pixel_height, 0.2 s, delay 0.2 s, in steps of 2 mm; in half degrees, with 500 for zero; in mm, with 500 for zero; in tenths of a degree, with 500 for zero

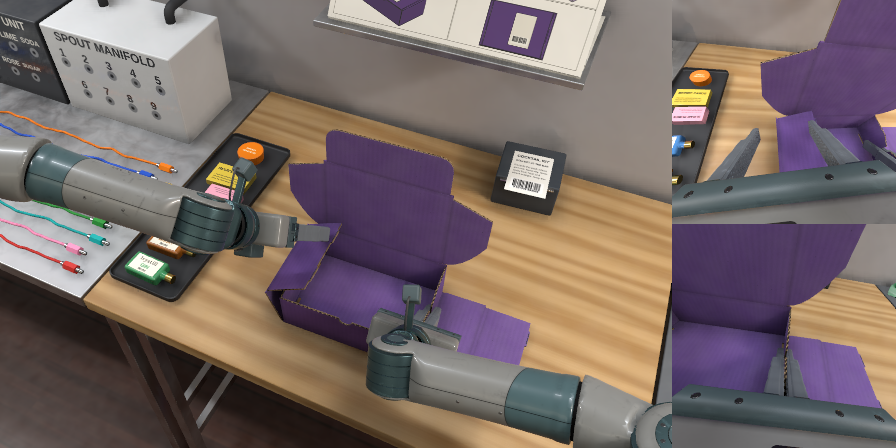R 142 906 611, 32 61 73, 92 0 -40, 3. L -84 813 723, 42 71 57, 89 -23 -38, 89. Base. Camera 1785, -2 74 67, 100 2 0

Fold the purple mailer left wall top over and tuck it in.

R430319431499500500497 L309240474498501489493 B500500500
